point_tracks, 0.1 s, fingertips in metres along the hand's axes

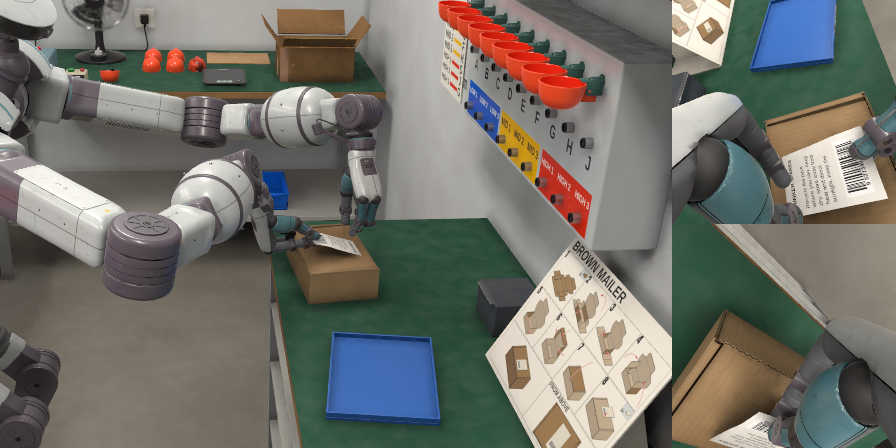R -57 35 1961, 85 17 50, -43 77 48, 0, tips 22 47 153, 26 61 154, 9 56 78. L 33 -1 2000, -24 80 55, -46 -59 66, 8, tips 22 -38 153, 24 -78 155, 8 -54 93. Base. Camera 952, 4 -91 -41
0: (260.8, 229.8, 1.901)
1: (311.0, 235.2, 1.956)
2: (307.3, 242.1, 1.965)
3 thumb: (0.022, 0.047, 0.153)
4 index: (0.026, 0.061, 0.154)
5 middle: (0.009, 0.056, 0.078)
10: (363.3, 178.6, 1.935)
11: (346.6, 218.9, 2.009)
12: (352.5, 226.2, 1.991)
13 thumb: (0.022, -0.038, 0.153)
14 index: (0.024, -0.078, 0.155)
15 middle: (0.008, -0.054, 0.093)
base: (0.000, 0.000, 0.000)

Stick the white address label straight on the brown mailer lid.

0: (260.5, 230.5, 1.902)
1: (310.7, 236.0, 1.957)
2: (306.9, 242.9, 1.966)
3 thumb: (0.025, 0.060, 0.149)
4 index: (0.027, 0.056, 0.152)
10: (363.0, 184.0, 1.932)
11: (346.4, 224.3, 2.007)
12: (352.3, 231.6, 1.988)
13 thumb: (0.021, -0.038, 0.153)
14 index: (0.023, -0.078, 0.155)
